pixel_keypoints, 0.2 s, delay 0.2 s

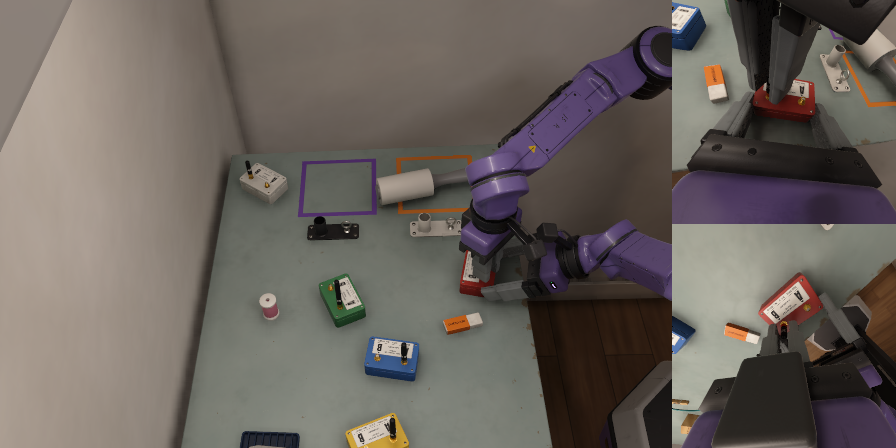R 247 72 1173, 8 65 76, 69 -58 42, 16. L 268 82 1209, -78 20 59, 26 -75 61, 79. Base. Camera 1815, -8 -65 -76

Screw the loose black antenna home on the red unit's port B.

R654493499644569502652558497 L724552500660539498652602503
